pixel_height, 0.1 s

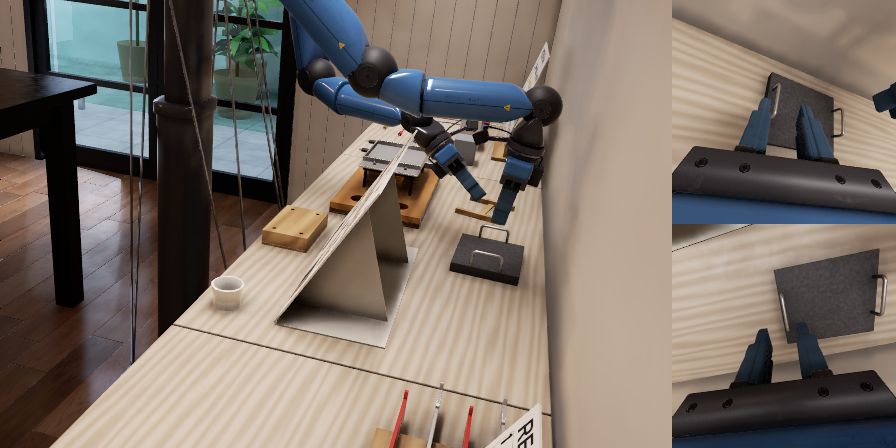R 371 460 1231, -13 99 4, 31 0 95, 31. L 366 484 1412, 66 61 -44, -29 -34 -90, 31. Base. Camera 603, 4 38 92, 100 -10 0

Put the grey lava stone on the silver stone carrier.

R496221125 L481199107500501500500 B500500500
